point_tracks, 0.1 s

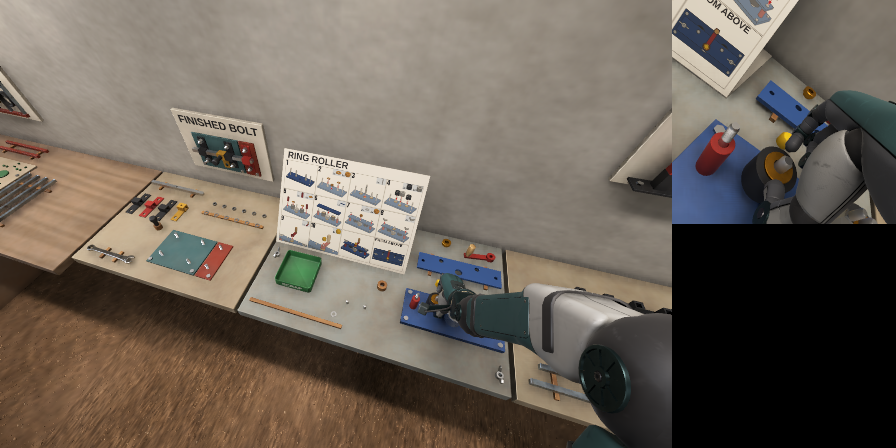R 267 201 778, -8 59 81, 31 -75 58, 21, tips 17 22 107, 17 72 108, 6 44 70. Base. Head 66 49. Camera 773, 0 -66 -76
0: (454.8, 279.5, 0.682)
1: (435.4, 306.4, 0.766)
2: (437.2, 292.3, 0.790)
3: (0.017, 0.022, 0.107)
4: (0.017, 0.072, 0.108)
5: (0.006, 0.044, 0.070)
base: (0.000, 0.000, 0.000)
head: (1.150, 0.856)

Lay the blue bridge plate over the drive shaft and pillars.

0: (454.9, 279.4, 0.681)
1: (435.4, 306.4, 0.766)
2: (437.2, 292.2, 0.790)
4: (0.016, 0.072, 0.108)
5: (0.006, 0.044, 0.073)
head: (1.148, 0.856)
